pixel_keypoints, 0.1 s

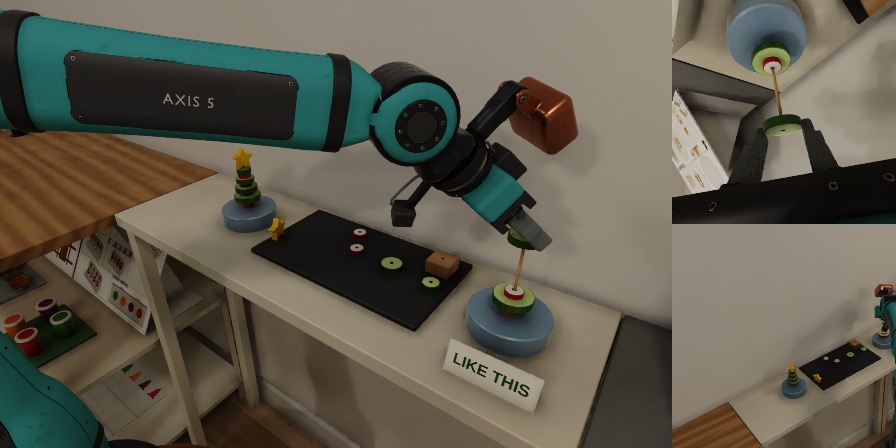R 229 6 523, 73 51 46, -21 -48 85, 39. Camera 429, -3 -87 -49

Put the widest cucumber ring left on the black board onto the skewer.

R629438512699535520676504503
